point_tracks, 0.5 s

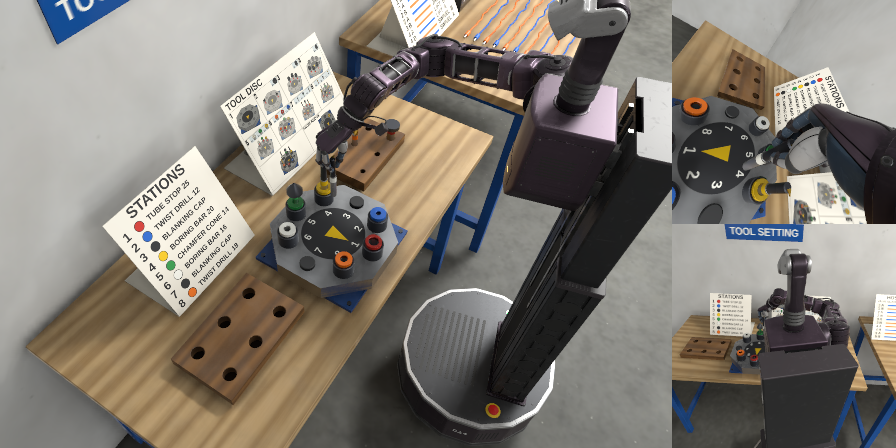R -8 -141 1315, 0 61 79, -89 37 -28, 6, tips 13 28 105, 20 46 106, 5 47 105, -9 35 47, -18 34 43. Base. Camera 1997, 1 -61 -79
0: (331.2, 127.0, 1.220)
1: (336.2, 162.7, 1.318)
2: (326.7, 166.2, 1.311)
3: (0.013, 0.028, 0.105)
4: (0.020, 0.046, 0.106)
5: (0.005, 0.047, 0.105)
6: (-0.009, 0.035, 0.047)
7: (-0.018, 0.034, 0.043)
base: (0.000, 0.000, 0.000)

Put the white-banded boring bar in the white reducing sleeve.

0: (289.3, 148.2, 1.184)
1: (296.1, 183.8, 1.281)
2: (288.4, 186.7, 1.276)
3: (0.014, 0.039, 0.101)
4: (0.018, 0.040, 0.104)
5: (0.005, 0.042, 0.103)
6: (-0.009, 0.035, 0.048)
